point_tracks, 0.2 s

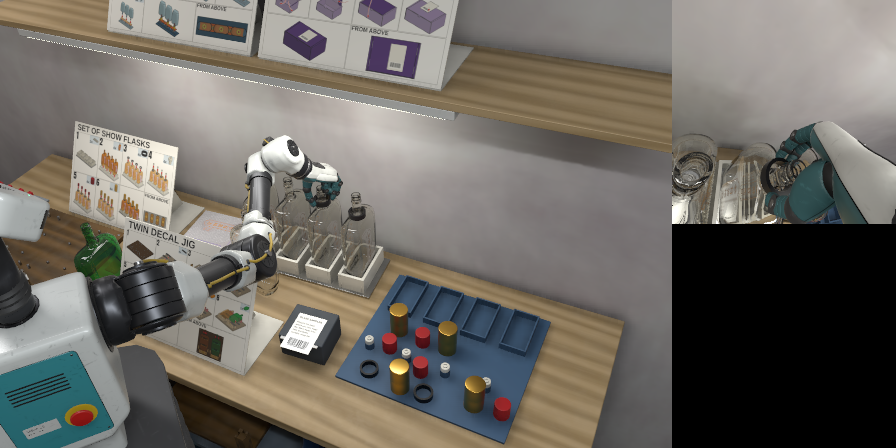R -36 -69 1747, 8 76 64, 82 -42 39, 39, tips 15 18 124, 24 72 125, 6 72 125, -10 43 56, -22 42 51. Base. Camera 1328, -8 -76 -65
0: (316.9, 159.4, 1.669)
1: (312.1, 201.5, 1.735)
2: (330.6, 192.4, 1.758)
3: (0.015, 0.018, 0.124)
4: (0.024, 0.072, 0.125)
5: (0.006, 0.072, 0.125)
6: (-0.010, 0.043, 0.056)
7: (-0.022, 0.042, 0.051)
base: (0.000, 0.000, 0.000)

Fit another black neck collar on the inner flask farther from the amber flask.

0: (317.5, 164.1, 1.679)
1: (315.2, 204.5, 1.747)
2: (328.7, 197.9, 1.764)
3: (0.016, 0.031, 0.122)
4: (0.023, 0.065, 0.123)
5: (0.006, 0.067, 0.124)
7: (-0.021, 0.042, 0.051)
